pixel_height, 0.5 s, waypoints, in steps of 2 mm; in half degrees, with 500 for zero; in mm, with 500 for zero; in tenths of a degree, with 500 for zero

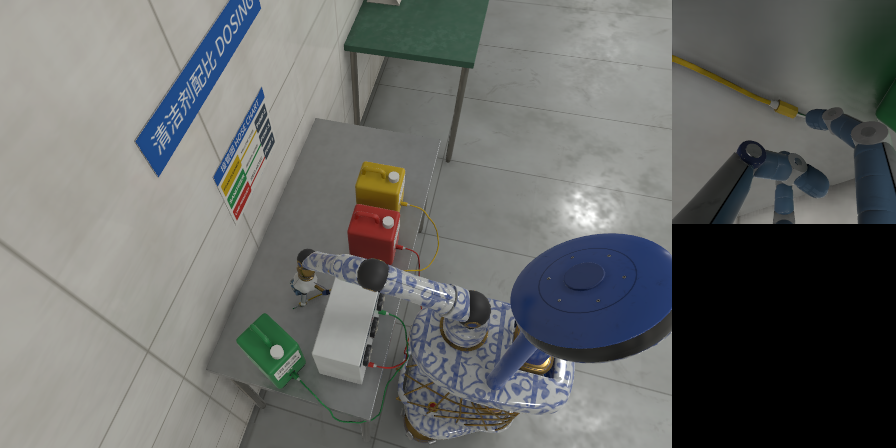R -251 1690 735, -18 98 -9, -87 -20 -45, 45, tips 0 28 102, 28 16 146, -28 16 146. Base. Camera 2559, -6 85 53, 100 8 0

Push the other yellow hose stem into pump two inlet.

R303300408500497500501t500500500i500500499m500500500 B500500500
